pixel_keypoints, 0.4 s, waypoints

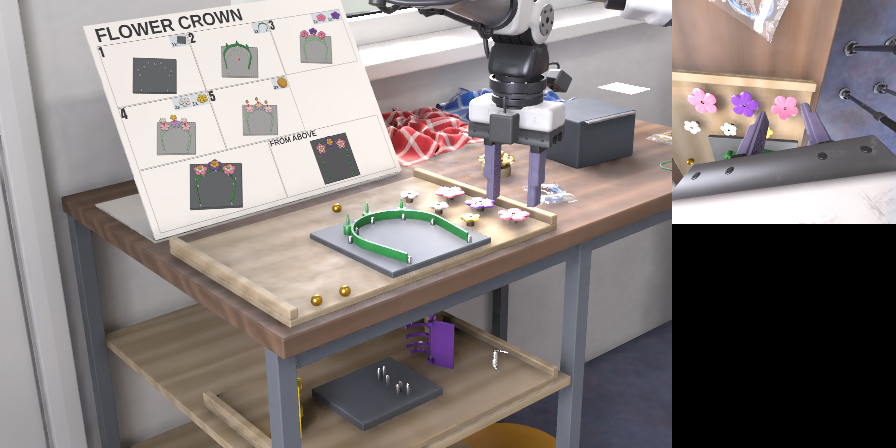R 229 -40 1234, 3 93 36, 82 19 -55, 46. Camera 469, -4 -93 -36

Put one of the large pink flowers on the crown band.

R679339505652467505699481505
